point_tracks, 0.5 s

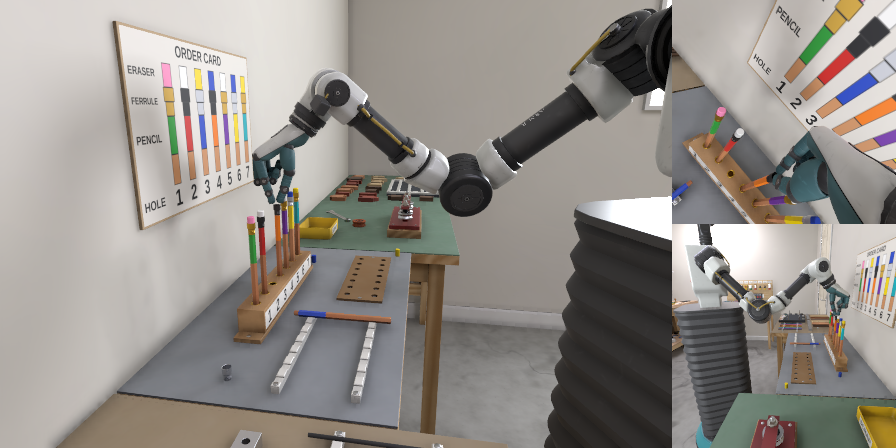R -116 -53 830, 1 96 27, -100 3 -7, 0, tips 15 38 125, 16 54 126, 7 44 74, -9 40 66, -21 40 59. Base. Camera 1254, -1 -97 -26
0: (271.4, 131.5, 0.798)
1: (279.7, 195.1, 0.831)
2: (269.2, 195.4, 0.830)
3: (0.015, 0.038, 0.125)
4: (0.016, 0.054, 0.126)
5: (0.007, 0.044, 0.074)
6: (-0.009, 0.040, 0.066)
7: (-0.021, 0.040, 0.059)
base: (0.000, 0.000, 0.000)

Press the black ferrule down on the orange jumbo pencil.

0: (272.5, 142.6, 0.803)
1: (280.6, 205.5, 0.836)
2: (270.2, 205.8, 0.834)
3: (0.015, 0.046, 0.123)
4: (0.018, 0.044, 0.124)
5: (0.007, 0.044, 0.071)
6: (-0.009, 0.040, 0.063)
7: (-0.021, 0.040, 0.057)
